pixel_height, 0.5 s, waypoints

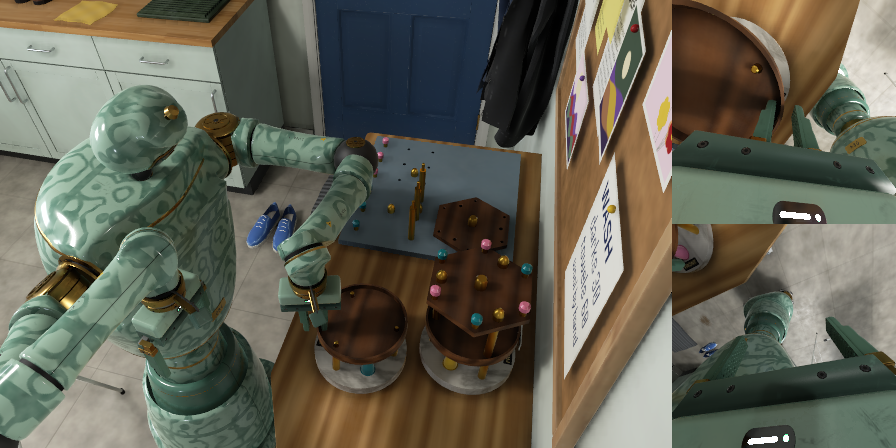R -291 771 503, 0 100 0, -41 0 -91, 110. L -86 900 616, 1 100 0, -100 1 0, 24. Base. Camera 1016, -4 71 70, 100 5 0

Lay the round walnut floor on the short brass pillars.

R184339245 L314317130500500500501 B500500500
